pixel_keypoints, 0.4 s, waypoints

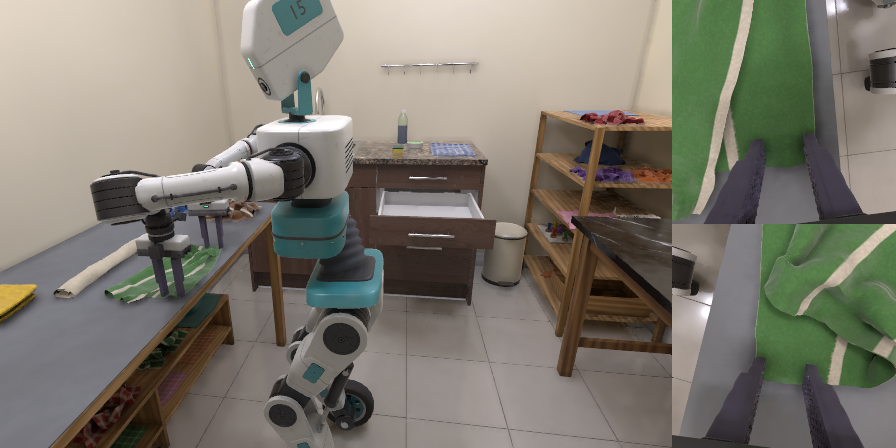R -430 75 1419, 2 93 36, -100 2 0, 37. L -453 189 1115, 2 93 36, 99 3 -15, 37. Base. Camera 1351, -2 -94 -35

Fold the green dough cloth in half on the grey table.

R374483500384531500371531500 L328542501345602501329600500 B500500500
